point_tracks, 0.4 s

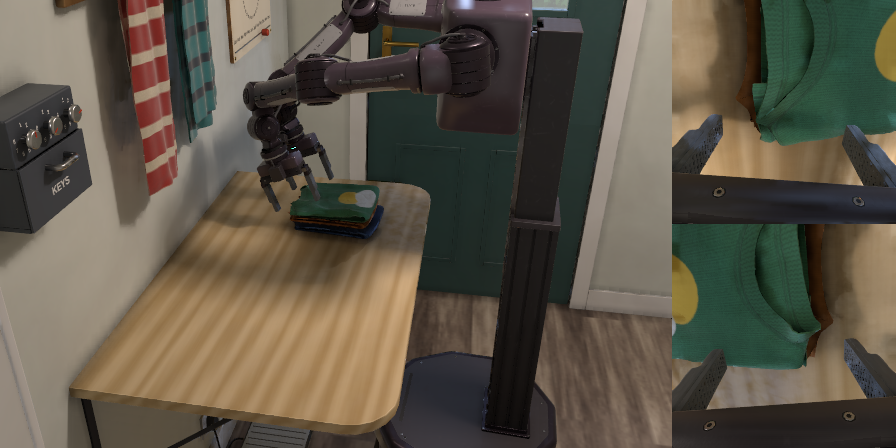R -67 -121 1888, 37 86 35, -90 23 38, 103. L -102 -59 1771, 37 86 35, 90 -23 -38, 105. Base. Camera 861, 0 -88 -47
0: (293.3, 139.3, 1.845)
1: (330.6, 173.2, 1.865)
2: (290.8, 184.5, 1.911)
10: (276.6, 158.2, 1.728)
11: (316.8, 194.2, 1.747)
12: (274.2, 205.8, 1.794)
base: (0.000, 0.000, 0.000)

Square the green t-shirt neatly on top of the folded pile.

0: (292.7, 140.8, 1.848)
1: (331.2, 173.6, 1.865)
2: (291.0, 186.2, 1.914)
10: (276.4, 159.4, 1.731)
11: (317.2, 194.7, 1.748)
12: (275.0, 207.1, 1.796)
